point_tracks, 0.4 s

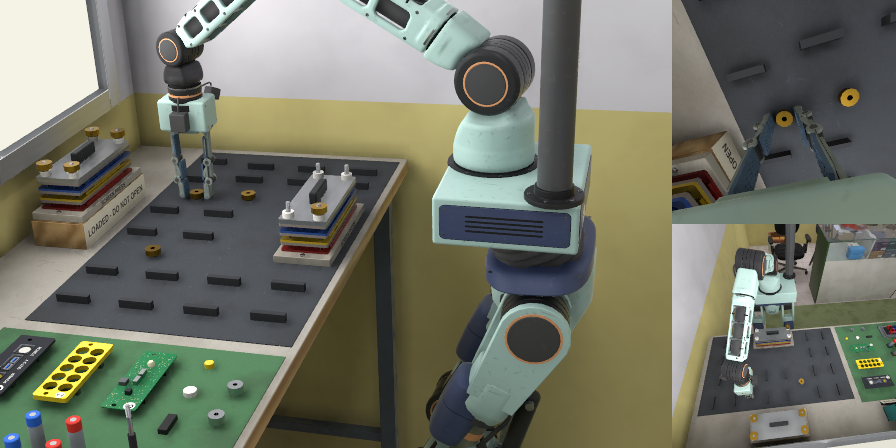R -274 -74 2018, 5 91 42, 97 6 -25, 37. Base. Camera 776, -5 -91 -41
0: (188.4, 127.1, 1.968)
1: (181.4, 184.4, 2.026)
2: (208.8, 186.0, 2.011)
base: (0.000, 0.000, 0.000)

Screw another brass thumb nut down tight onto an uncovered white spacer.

0: (188.6, 127.5, 1.969)
1: (186.5, 185.1, 2.023)
2: (203.8, 186.1, 2.014)
